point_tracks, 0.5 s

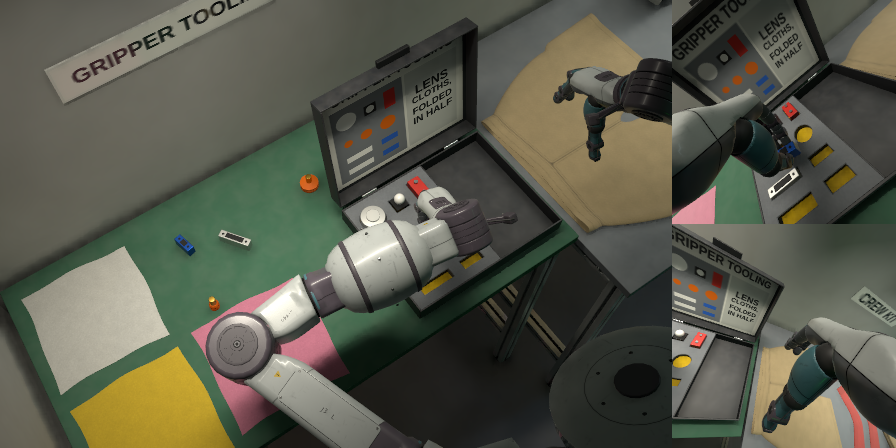R 464 -193 1422, 4 49 87, -27 -83 48, 119, tips 21 -14 152, 30 130 154, 6 130 155. L 214 15 1573, 4 49 87, 39 80 -47, 13, tips 22 -41 153, 30 -75 154, 6 -75 155. Base. Camera 1490, -4 -49 -87
0: (594.1, 80.8, 1.317)
1: (593.7, 150.7, 1.388)
2: (562.6, 94.8, 1.455)
3: (0.021, -0.014, 0.152)
4: (0.030, 0.130, 0.154)
5: (0.006, 0.130, 0.155)
10: (440.6, 200.8, 1.468)
11: (439.6, 236.3, 1.565)
12: (432.5, 223.8, 1.581)
13: (0.022, -0.041, 0.153)
14: (0.030, -0.075, 0.154)
15: (0.006, -0.075, 0.155)
base: (0.000, 0.000, 0.000)

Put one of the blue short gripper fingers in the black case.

0: (594.1, 81.0, 1.317)
1: (593.6, 150.8, 1.388)
2: (562.5, 95.0, 1.455)
10: (466.9, 202.6, 1.489)
11: (463.4, 234.9, 1.589)
12: (457.6, 228.2, 1.598)
13: (0.023, -0.053, 0.150)
14: (0.030, -0.069, 0.152)
15: (0.006, -0.070, 0.153)
